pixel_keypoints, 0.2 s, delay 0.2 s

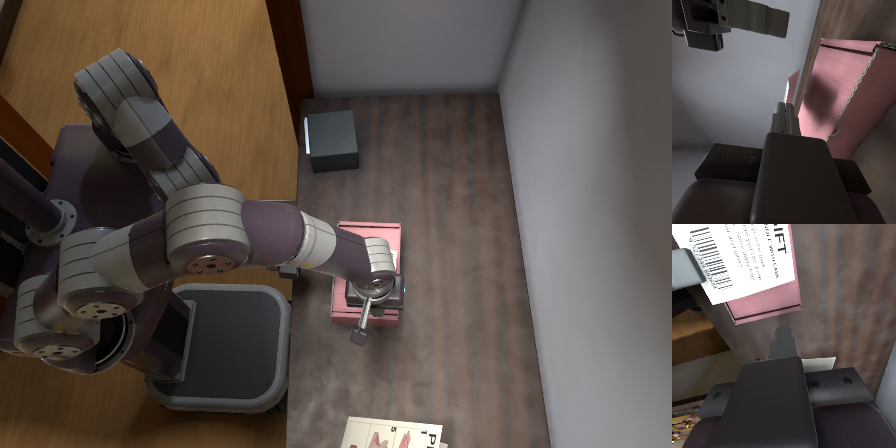R 77 153 1000, 12 43 90, 99 4 -15, 0. L 8 68 1064, 100 9 1, -5 42 91, 0. Base. Camera 1119, -6 -43 -90

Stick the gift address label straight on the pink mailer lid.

R537591500 L442548497503558495503555500 B500500500
